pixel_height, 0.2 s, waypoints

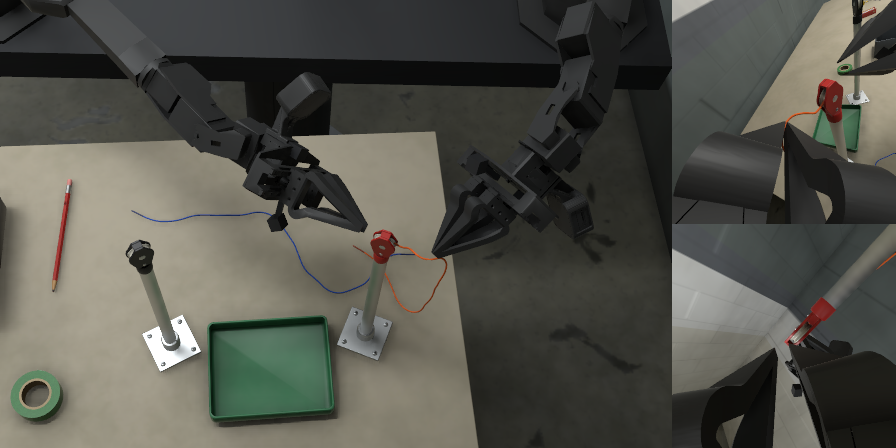R 59 870 440, 80 -12 -59, 43 80 41, 12. L 152 869 408, -65 45 -61, -28 61 75, 1. Camera 1178, 4 89 45, 100 -4 0

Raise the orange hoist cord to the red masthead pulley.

R355219307500500500500 L444248309500500500499
